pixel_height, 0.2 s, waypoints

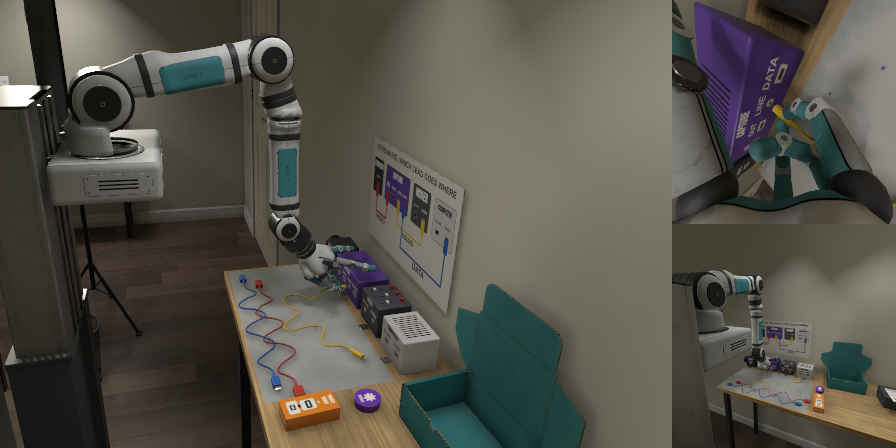R 37 701 1285, 57 78 24, -81 50 30, 87, tips 0 -123 124, 11 -4 143, -12 -17 93, -7 6 145, -112 -36 129. Base. Camera 745, 2 37 93, 100 -5 0

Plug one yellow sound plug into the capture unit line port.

R338283046499501500496t500500499i486505491m500500500r512492492l500500500 B500501500
